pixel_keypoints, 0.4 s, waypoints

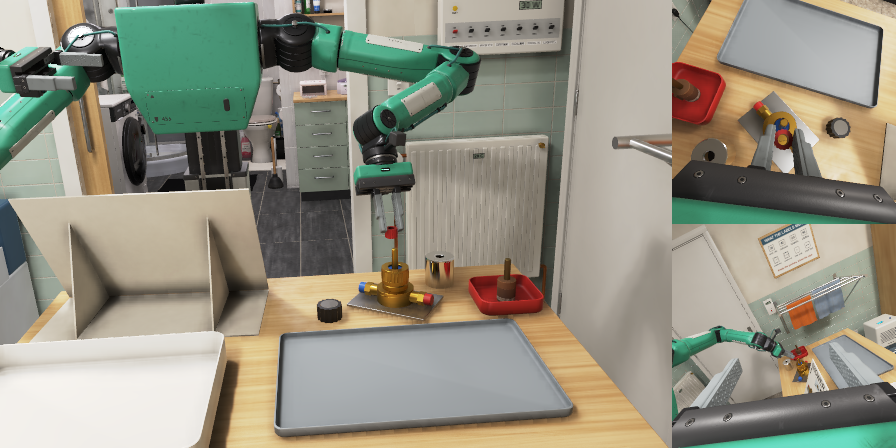R -432 -260 1057, 100 4 -3, -5 53 -84, 110. L 107 3 1199, 13 96 -26, -98 9 -15, 22. Base. Camera 551, -4 -94 -32

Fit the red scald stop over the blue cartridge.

R179268501262254501232290501 L548424484552511485562510482 B500500500
